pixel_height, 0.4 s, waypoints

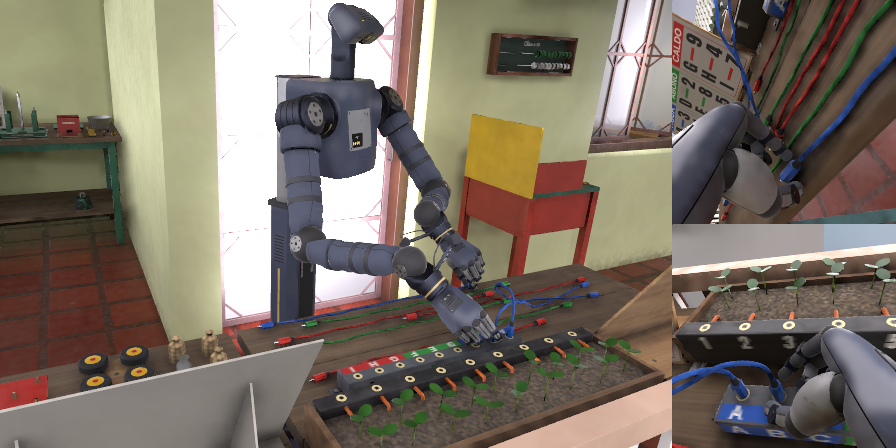R 348 557 979, 69 70 18, 28 -4 -96, 15, tips 16 26 124, 15 68 125, 6 44 74, -9 40 66, -21 39 59. L 385 597 1300, 47 88 10, -38 10 92, 15, tips 13 -22 124, 15 -62 127, 6 -43 74, -10 -40 66, -21 -39 60. Base. Camera 611, 1 32 95, 100 -4 0

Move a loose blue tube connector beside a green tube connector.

R491332053500500500501t500500500i500500500m500500500r500500500l500500500 L469286005502500501485t503485497i504521493m500500495r500500496l501499496 B500500500
